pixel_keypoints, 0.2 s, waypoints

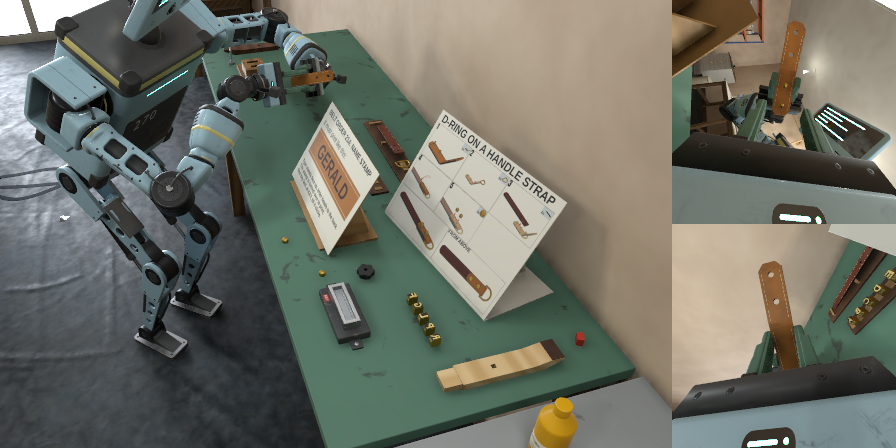R -90 -393 1654, 83 -25 50, 15 96 23, 29. L -93 -414 1731, -22 27 -94, -17 -96 -24, 48. Base. Camera 967, 0 -78 -63

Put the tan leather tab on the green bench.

R427293500466279502467290498 L476281491463266490467302490
